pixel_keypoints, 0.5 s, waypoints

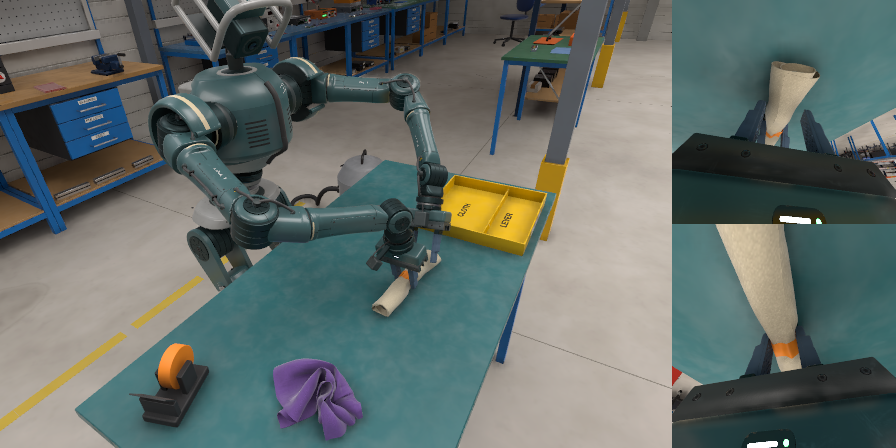R 173 139 1031, 22 75 62, -80 -22 55, 31. L 224 83 1080, -12 99 3, 79 11 -60, 50. Base. Camera 693, -5 -85 -53

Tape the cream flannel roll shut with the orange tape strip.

R560520505574578505559570501 L590421516596491522576485533 B501500500
